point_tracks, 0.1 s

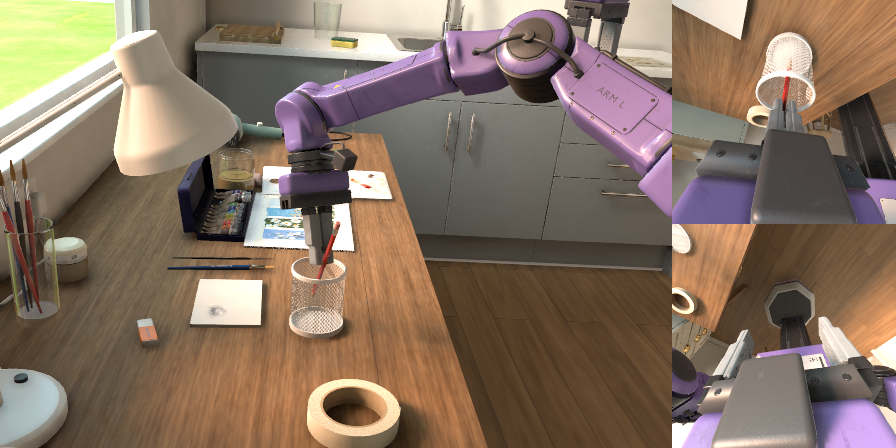R 369 -229 1017, -6 92 38, 69 -23 69, 94. L -22 47 1017, 10 100 1, 92 -10 38, 6. Camera 548, 6 -92 -38
0: (603.3, -19.6, 0.972)
1: (568.6, 70.0, 0.978)
2: (602.7, 63.8, 1.056)
10: (312.1, 173.5, 1.015)
11: (328.4, 254.0, 1.022)
12: (311.9, 256.1, 1.012)

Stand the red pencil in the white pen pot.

0: (603.3, -19.5, 0.972)
1: (568.7, 70.1, 0.978)
2: (602.7, 63.9, 1.056)
10: (311.0, 191.4, 1.028)
11: (324.8, 271.0, 1.034)
12: (312.2, 272.6, 1.026)
